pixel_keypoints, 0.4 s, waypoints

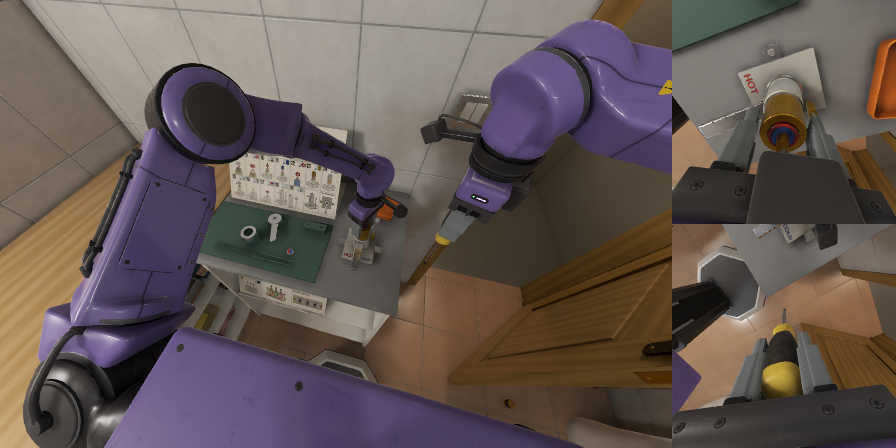R 194 1 372, 0 58 81, 55 -68 49, 30. L 80 8 664, 0 58 81, 69 -59 42, 52. Base. Head 14 54. Camera 660, 0 -58 -81

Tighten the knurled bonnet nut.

R656414497611512505618487492 L531461499525495490526508508 B500500500 E499500
